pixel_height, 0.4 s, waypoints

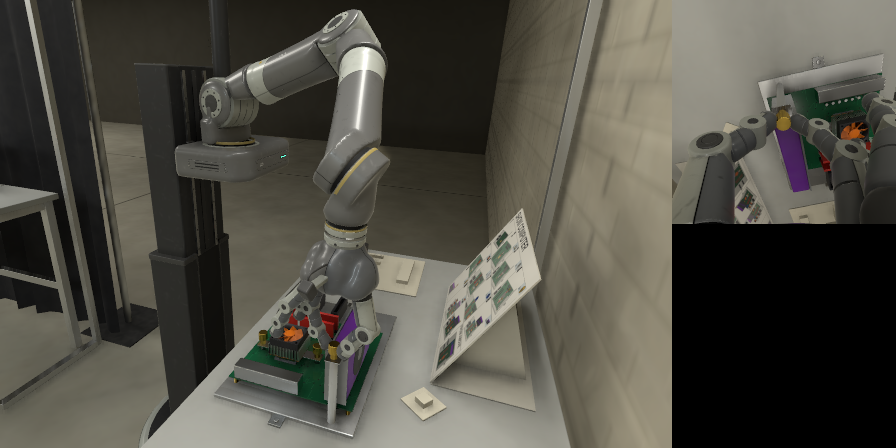R 12 395 543, -5 100 4, -83 -6 55, 12, tips 0 -20 176, 30 94 177, 0 16 178, -30 94 176. Base. Camera 566, 1 34 94, 100 -3 0

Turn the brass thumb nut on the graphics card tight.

R333339171500604501488t500510496i500500500m500488496r500500500 B500500500
